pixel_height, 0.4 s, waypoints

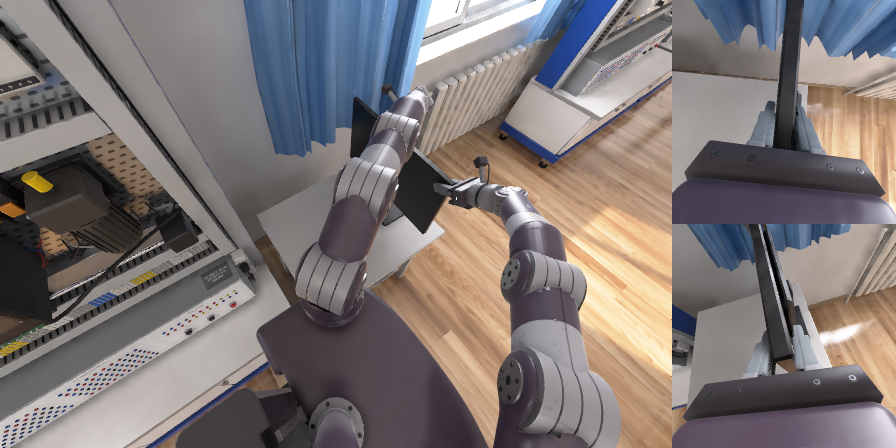R 330 650 523, -37 59 71, 89 0 46, 27. L 160 643 778, -30 81 51, 87 2 50, 26. Camera 1016, 0 86 51, 100 0 0

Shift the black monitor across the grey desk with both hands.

R445178391500504500491 L381121397500504499474
